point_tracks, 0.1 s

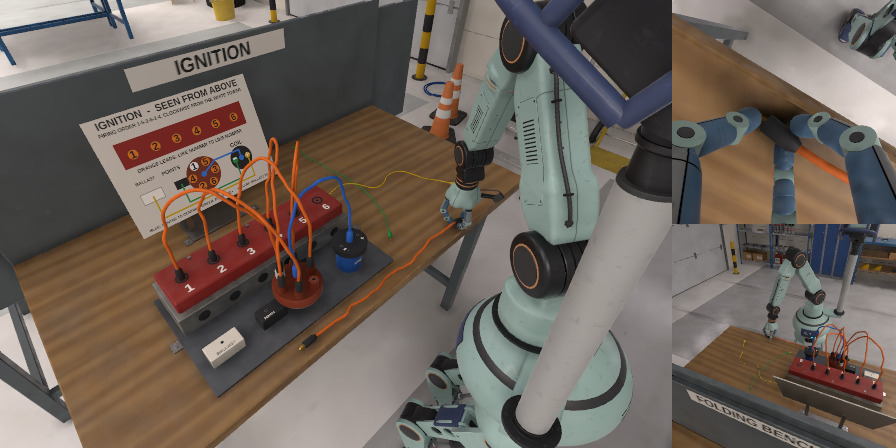R 363 -10 1113, 9 66 75, -73 55 -40, 25, tips 0 -30 147, 14 7 146, -14 8 148. Base. Camera 1621, 1 -72 -69
0: (463.5, 190.4, 1.024)
1: (461.1, 215.5, 1.122)
2: (452.0, 223.7, 1.104)
3: (0.000, -0.030, 0.147)
4: (0.014, 0.007, 0.146)
5: (-0.014, 0.008, 0.148)
base: (0.000, 0.000, 0.000)

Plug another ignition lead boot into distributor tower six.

0: (461.3, 192.2, 1.020)
1: (459.4, 216.7, 1.118)
2: (453.2, 222.7, 1.108)
4: (0.009, 0.006, 0.145)
5: (-0.010, 0.008, 0.146)
